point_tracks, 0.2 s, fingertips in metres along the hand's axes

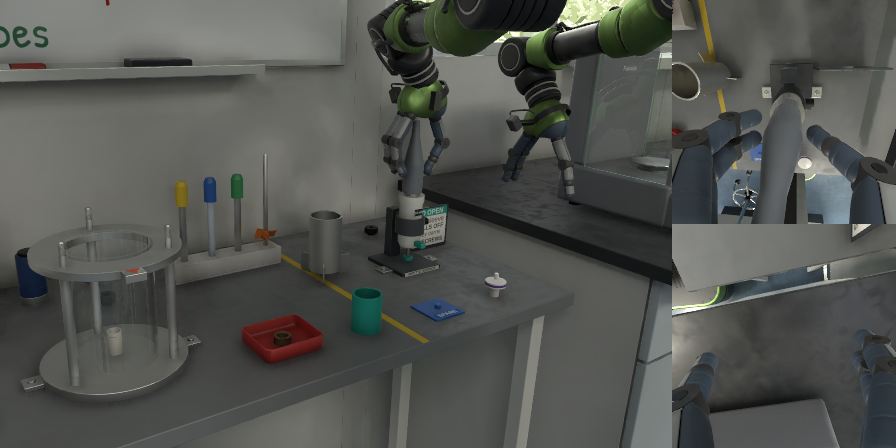R 380 -78 1236, -3 95 30, -49 -28 83, 126, tips 0 -75 146, 12 74 147, -12 74 147. L 135 -101 1148, -11 96 26, 87 -3 49, 43, tips 0 31 145, 12 -29 146, -12 -29 147. Base. Camera 436, 3 -95 -31
0: (545.6, 117.0, 1.200)
1: (568.1, 190.3, 1.176)
2: (509.9, 172.8, 1.296)
3 thumb: (0.000, -0.075, 0.146)
4 index: (0.012, 0.074, 0.147)
5 middle: (-0.012, 0.074, 0.147)
10: (422.6, 95.5, 1.116)
11: (426.8, 165.3, 1.163)
12: (397.6, 164.9, 1.133)
13 thumb: (0.000, 0.031, 0.145)
14 index: (0.012, -0.029, 0.146)
15 middle: (-0.012, -0.029, 0.147)
base: (0.000, 0.000, 0.000)

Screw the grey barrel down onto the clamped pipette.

0: (545.6, 117.0, 1.200)
1: (568.2, 190.3, 1.176)
2: (510.0, 172.8, 1.297)
10: (420.5, 94.6, 1.117)
11: (422.1, 162.9, 1.172)
12: (404.1, 166.2, 1.124)
13 thumb: (0.000, 0.029, 0.145)
14 index: (0.012, -0.027, 0.146)
15 middle: (-0.012, -0.027, 0.147)
